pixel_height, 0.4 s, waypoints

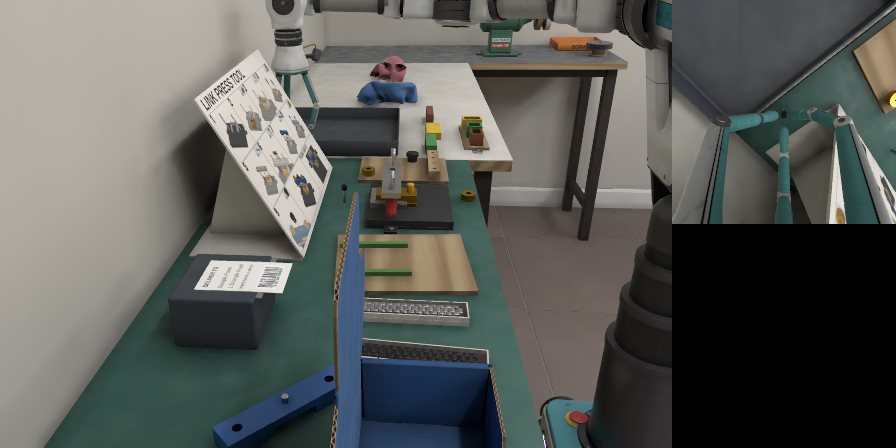R -106 418 1352, 0 100 0, 27 0 -96, 21, tips 0 -17 200, 15 9 199, -15 8 199. Base. Camera 480, -1 43 90, 100 2 0

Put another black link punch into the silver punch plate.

R294145037500495500501t500500500i500501500m500501500 B500500500
